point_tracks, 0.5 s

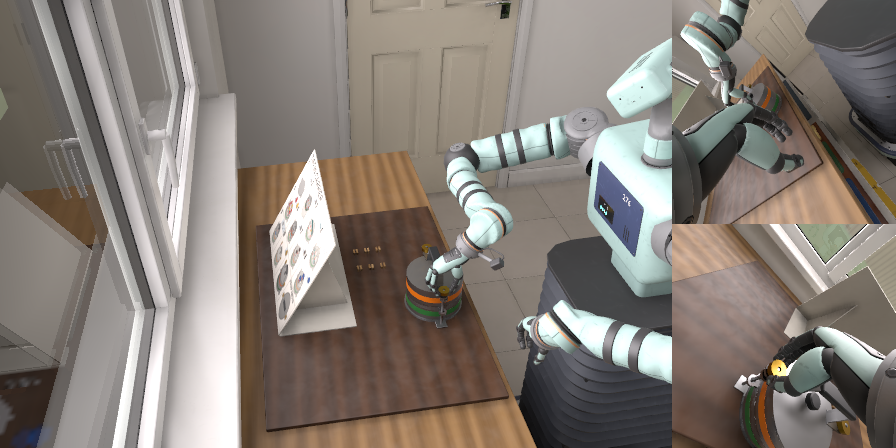R 252 153 1473, 5 80 60, -100 7 -1, 18, tips 13 23 104, 21 54 106, 6 54 105. L 394 257 1268, 4 79 61, 23 59 -78, 30, tips 13 -18 105, 20 -60 105, 5 -61 105. Base. Camera 1954, -4 -79 -61
0: (446.0, 248.8, 1.401)
1: (451.3, 288.0, 1.473)
2: (434.8, 289.1, 1.473)
3: (0.013, 0.023, 0.104)
4: (0.021, 0.054, 0.106)
5: (0.006, 0.054, 0.105)
10: (540.2, 308.4, 1.195)
11: (536.7, 360.1, 1.248)
12: (525.1, 341.7, 1.287)
13: (0.013, -0.018, 0.105)
14: (0.020, -0.060, 0.105)
15: (0.005, -0.061, 0.105)
base: (0.000, 0.000, 0.000)

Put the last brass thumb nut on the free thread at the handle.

0: (446.2, 249.0, 1.400)
1: (451.5, 287.1, 1.475)
2: (434.5, 290.0, 1.470)
3: (0.013, 0.022, 0.104)
4: (0.021, 0.056, 0.106)
5: (0.006, 0.056, 0.105)
10: (540.2, 308.3, 1.195)
11: (536.7, 360.0, 1.249)
12: (525.1, 341.6, 1.287)
